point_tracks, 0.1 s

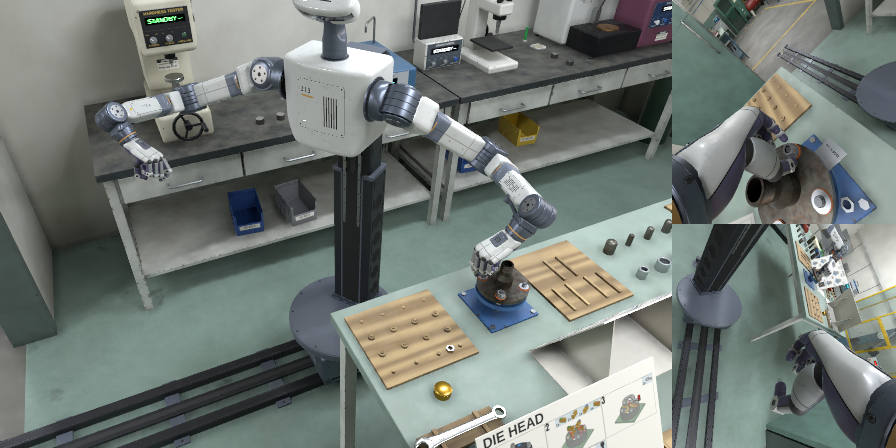R -563 -130 1624, -4 92 40, 98 11 -14, 22, tips 16 21 107, 17 72 108, 7 44 74, -10 40 66, -22 39 60. L 407 129 1446, 1 79 61, 97 -15 19, 15, tips 15 -26 124, 16 -68 126, 6 -43 72, -10 -41 64, -22 -40 57. Base. Camera 1906, -1 -79 -61
0: (148.5, 142.8, 1.576)
1: (146.0, 180.2, 1.627)
2: (158.7, 181.5, 1.621)
3: (0.016, 0.021, 0.107)
4: (0.017, 0.072, 0.108)
5: (0.007, 0.044, 0.074)
6: (-0.010, 0.040, 0.066)
7: (-0.022, 0.039, 0.060)
10: (490.9, 236.2, 1.373)
11: (489.1, 269.0, 1.450)
12: (477.3, 271.2, 1.443)
13: (0.015, -0.026, 0.124)
14: (0.016, -0.068, 0.126)
15: (0.006, -0.043, 0.072)
16: (-0.010, -0.041, 0.064)
17: (-0.022, -0.040, 0.057)
base: (0.000, 0.000, 0.000)

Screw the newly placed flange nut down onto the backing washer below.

3: (0.016, 0.022, 0.107)
4: (0.017, 0.073, 0.108)
7: (-0.021, 0.039, 0.060)
10: (491.2, 234.5, 1.370)
11: (489.2, 267.4, 1.447)
12: (477.7, 269.8, 1.439)
13: (0.016, -0.026, 0.124)
14: (0.015, -0.069, 0.126)
15: (0.006, -0.043, 0.074)
16: (-0.010, -0.040, 0.065)
17: (-0.021, -0.040, 0.057)
